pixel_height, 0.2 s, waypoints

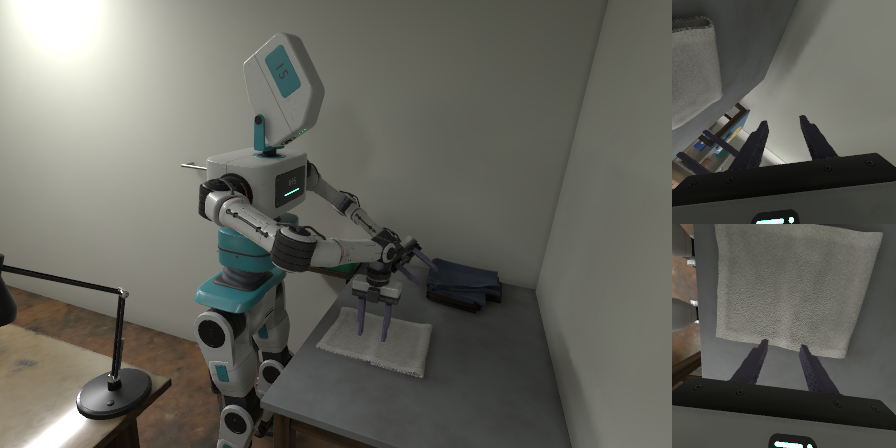R 146 668 1001, 0 100 0, 94 0 -34, 58. L 314 544 1149, 40 7 -92, 71 -65 26, 58. Base. Camera 751, 2 32 95, 100 -6 0

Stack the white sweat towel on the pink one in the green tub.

R371332083 L423284176504493532500 B500500500
